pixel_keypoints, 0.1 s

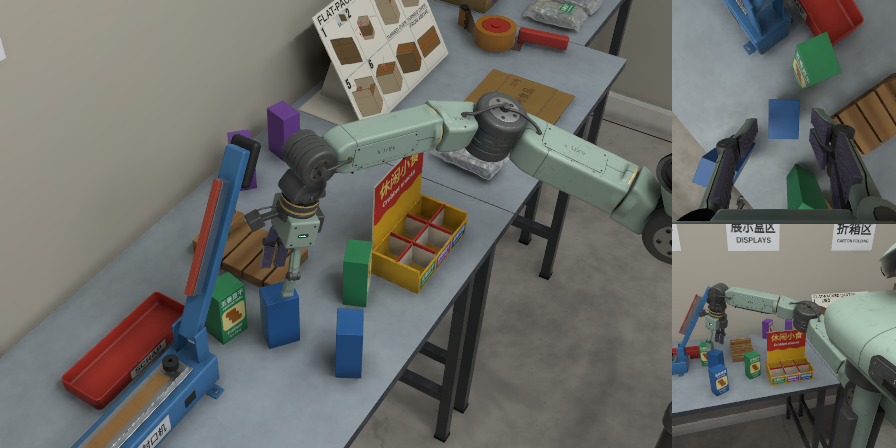R -96 85 1581, -22 77 60, -37 -63 68, 64. Base. Camera 2098, 1 -74 -68

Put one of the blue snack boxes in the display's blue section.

R458498504452602504436553504 B500500500
